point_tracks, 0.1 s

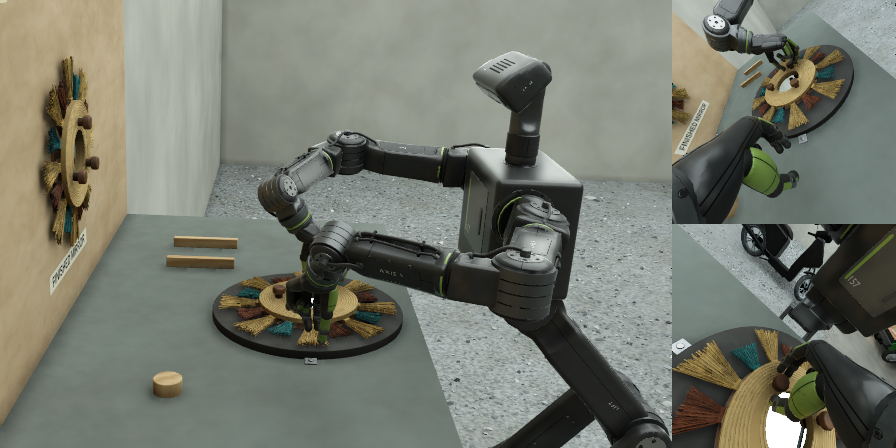R -30 117 1815, -5 95 31, 98 0 18, 34, tips 15 22 124, 24 71 125, 6 72 125, -10 40 66, -21 40 60. L -33 186 1481, -6 95 31, 31 32 -89, 35, tips 16 -22 124, 23 -72 126, 7 -72 125, -10 -41 66, -21 -39 60. Base. Camera 1580, 6 -95 -31
0: (324.0, 224.7, 1.778)
1: (308.7, 277.6, 1.810)
2: (333.5, 277.3, 1.820)
3: (0.015, 0.022, 0.124)
4: (0.024, 0.071, 0.125)
5: (0.006, 0.072, 0.125)
6: (-0.010, 0.040, 0.066)
7: (-0.021, 0.040, 0.060)
10: (320.3, 265.4, 1.444)
11: (320.9, 335.7, 1.457)
12: (311.8, 322.3, 1.506)
13: (0.016, -0.022, 0.124)
14: (0.023, -0.072, 0.126)
15: (0.007, -0.072, 0.125)
16: (-0.010, -0.041, 0.066)
17: (-0.021, -0.039, 0.060)
base: (0.000, 0.000, 0.000)

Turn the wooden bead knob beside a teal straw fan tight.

0: (324.4, 224.4, 1.777)
1: (310.0, 277.1, 1.810)
2: (332.1, 277.2, 1.818)
3: (0.015, 0.027, 0.124)
4: (0.024, 0.065, 0.125)
5: (0.006, 0.065, 0.125)
6: (-0.010, 0.040, 0.065)
7: (-0.022, 0.040, 0.059)
10: (320.2, 265.5, 1.443)
11: (320.9, 335.9, 1.456)
12: (311.7, 322.5, 1.505)
13: (0.015, -0.022, 0.124)
14: (0.024, -0.072, 0.126)
